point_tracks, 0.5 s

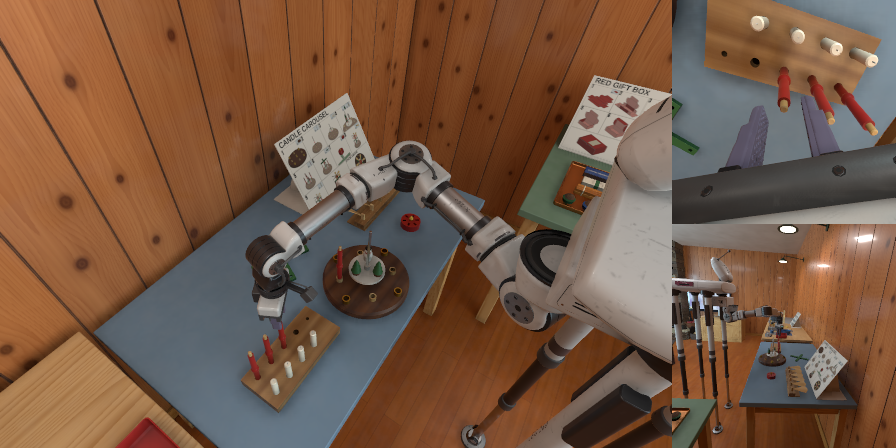R -134 218 919, 0 69 72, -9 72 -69, 34. Base. Camera 990, 0 -70 -72
0: (272.1, 286.1, 0.833)
1: (280.1, 305.8, 0.937)
2: (275.6, 325.8, 0.900)
base: (0.000, 0.000, 0.000)

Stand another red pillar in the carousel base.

0: (274.5, 297.0, 0.864)
1: (281.8, 314.9, 0.968)
2: (277.6, 334.6, 0.931)
